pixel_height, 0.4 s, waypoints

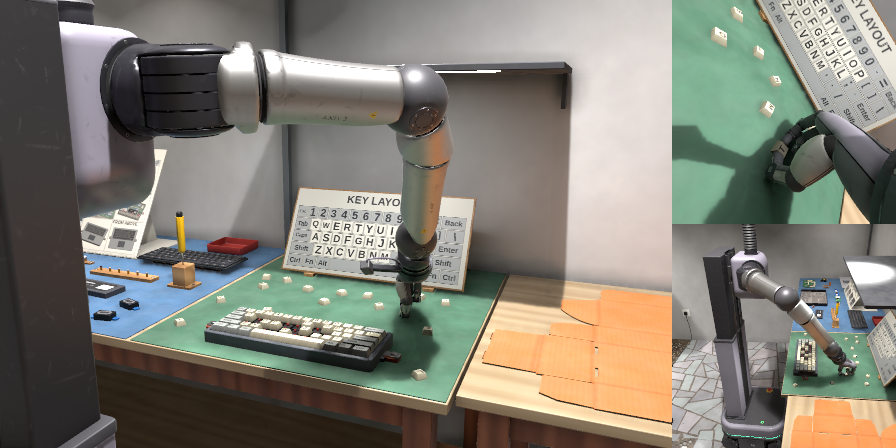R 128 423 1059, 0 100 -1, 8 1 100, 6, tips 15 25 90, 15 51 91, 6 37 57, -8 34 51. Base. Camera 421, 0 22 97, 100 1 0

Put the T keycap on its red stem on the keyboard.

R403312004500500500497t500502499i500497499m500500500r500500499 B500500500
